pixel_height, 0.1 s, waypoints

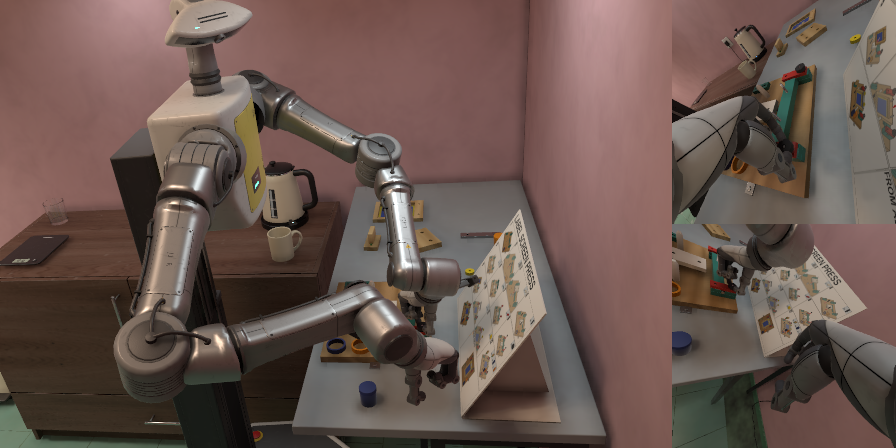R 89 770 815, 0 100 0, 76 0 65, 17, tips 16 27 122, 17 75 123, 7 47 80, -11 43 71. L 111 863 1124, 0 100 0, 41 0 -91, 8, tips 17 -34 122, 19 -69 124, 7 -48 68, -11 -46 60. Base. Camera 922, -5 45 89, 99 11 0

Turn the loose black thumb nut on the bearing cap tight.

R429391151500498500500t501501500i500500500m500500500r500500500 L421325063500412499502t500502500i501500500m500500500r500501502 B500500500
